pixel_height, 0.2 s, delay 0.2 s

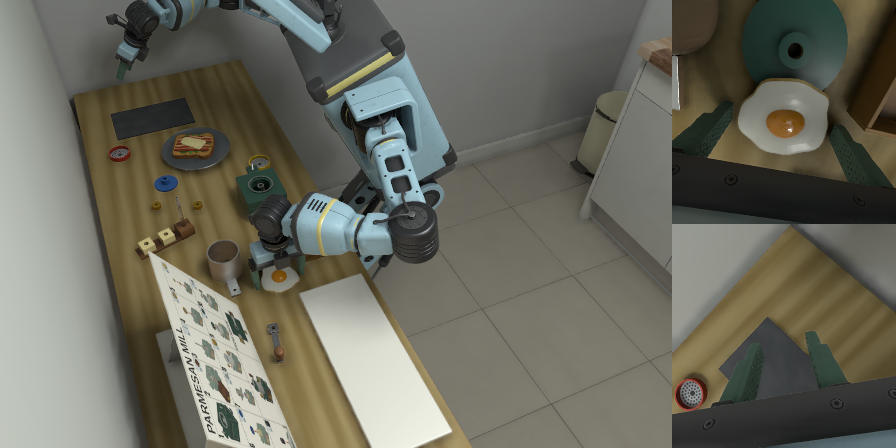R -637 989 1608, -48 87 10, 20 0 98, 45. L -132 1125 919, 0 100 0, 91 0 41, 101. Base. Camera 1137, 0 72 70, 100 0 0

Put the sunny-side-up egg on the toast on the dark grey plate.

R123070147 L278276011500500500455 B500500500
